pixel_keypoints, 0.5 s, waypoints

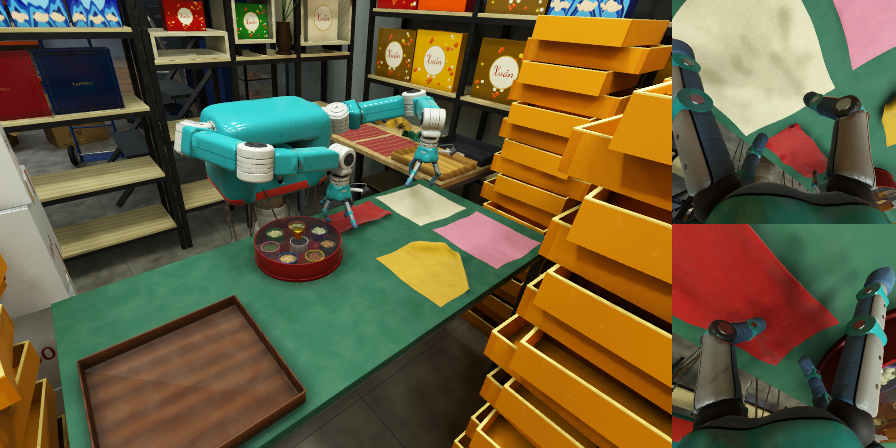R 6 -25 1214, -4 86 52, -80 28 -53, 56, tips 0 -34 123, 93 0 111, 0 35 123, -95 0 110. L 307 -159 1273, -3 85 53, 71 39 -58, 61, tips 0 37 123, 97 0 108, 0 -37 123, -95 0 110. Base. Camera 648, 4 -85 -52

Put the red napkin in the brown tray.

R501449511507492508493500513t500501500i503500497m500500500r499500499 L590384500593437503576428498t500500500i500500500m500500500r498500498 B500500500
